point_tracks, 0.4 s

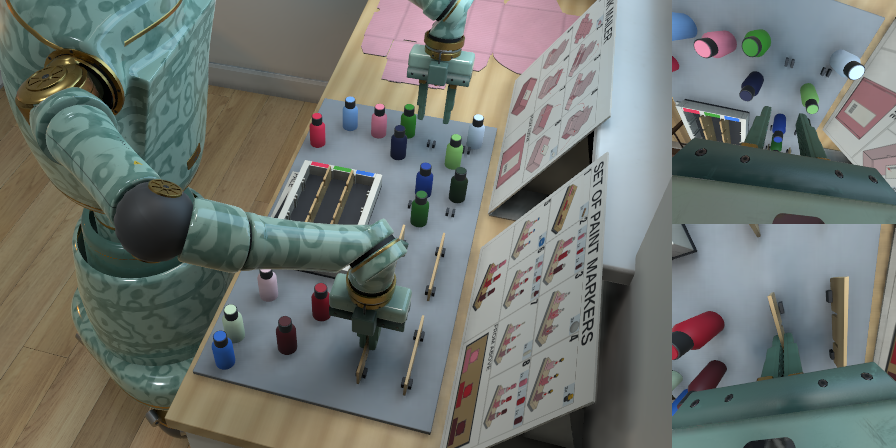R 50 178 1126, 1 68 73, 96 20 -20, 3. L 181 -203 1355, -4 81 59, 96 19 -19, 36. Base. Camera 983, -1 -68 -74
0: (369.6, 291.1, 1.038)
1: (360.5, 337.1, 1.129)
2: (375.2, 340.5, 1.124)
10: (441.6, 51.7, 1.285)
11: (448.3, 115.6, 1.350)
12: (418.3, 110.6, 1.361)
base: (0.000, 0.000, 0.000)

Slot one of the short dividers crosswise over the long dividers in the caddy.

0: (368.1, 273.2, 1.018)
1: (359.9, 321.9, 1.108)
2: (373.0, 324.5, 1.105)
10: (441.5, 51.6, 1.285)
11: (448.2, 115.5, 1.350)
12: (418.2, 110.5, 1.361)
